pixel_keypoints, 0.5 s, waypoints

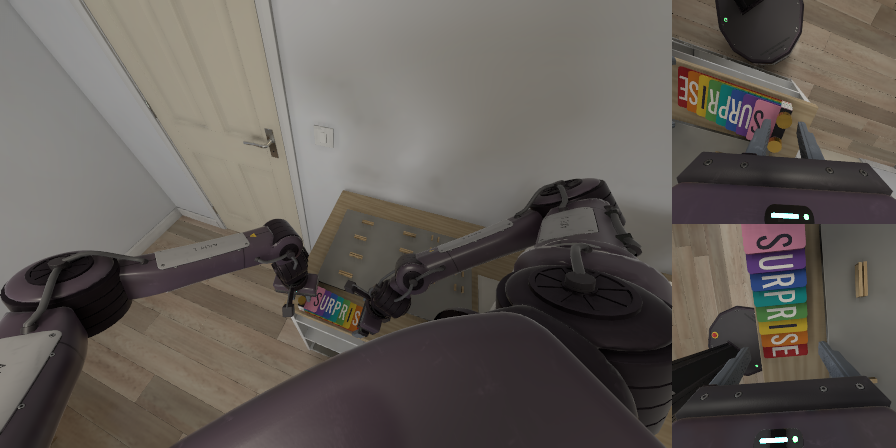R 78 277 674, -23 53 82, 37 -73 58, 98. L -105 219 676, 0 62 79, -99 -10 8, 37. Base. Head -26 52. Camera 753, 0 -62 -78

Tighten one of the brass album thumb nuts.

R536626549515667545527613540 L460587527456610523475613524 B500500500 E502500
